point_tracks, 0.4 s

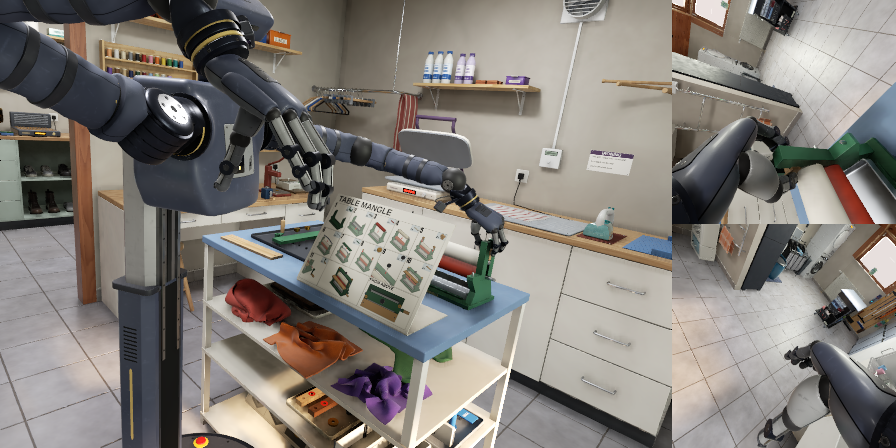R -72 -39 467, -10 96 24, 96 16 -24, 96, tips 15 -12 123, 21 106 124, 4 106 125, -13 107 122, -28 104 102. L 439 71 1227, 23 84 50, -69 -22 69, 24, tips 15 -28 124, 25 -66 125, 7 -67 125, -10 -43 56, -22 -41 51. Base. Camera 499, 10 -97 -24
0: (276.9, 72.6, 0.438)
1: (222.5, 180.3, 0.481)
2: (319.9, 194.9, 0.454)
3: (0.015, -0.012, 0.123)
4: (0.021, 0.106, 0.124)
5: (0.004, 0.106, 0.125)
6: (-0.013, 0.107, 0.122)
7: (-0.028, 0.104, 0.102)
10: (484.9, 212.3, 1.168)
11: (480.1, 245.7, 1.242)
12: (494.3, 249.7, 1.212)
13: (0.015, -0.028, 0.124)
14: (0.025, -0.066, 0.125)
15: (0.007, -0.067, 0.125)
16: (-0.010, -0.043, 0.056)
17: (-0.022, -0.041, 0.051)
base: (0.000, 0.000, 0.000)

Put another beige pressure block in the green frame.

0: (276.7, 72.7, 0.438)
1: (222.4, 180.4, 0.481)
2: (319.7, 195.0, 0.454)
10: (484.7, 212.9, 1.168)
11: (482.4, 246.9, 1.238)
12: (491.8, 249.6, 1.218)
13: (0.017, -0.043, 0.120)
14: (0.023, -0.059, 0.123)
15: (0.006, -0.060, 0.123)
16: (-0.010, -0.042, 0.056)
17: (-0.021, -0.041, 0.051)
